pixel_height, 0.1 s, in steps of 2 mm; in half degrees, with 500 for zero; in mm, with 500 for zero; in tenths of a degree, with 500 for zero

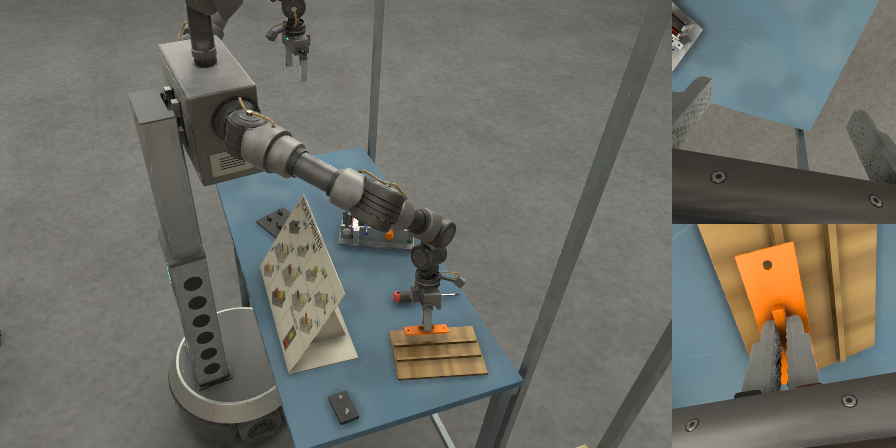R 254 1213 1014, 3 94 -35, 8 -35 -93, 7. L -123 792 1699, 0 100 0, -43 0 91, 110. Base. Camera 2124, 0 64 76, 100 0 0

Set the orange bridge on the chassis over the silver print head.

R418304471502490505494 L295069666500500500500 B500500500
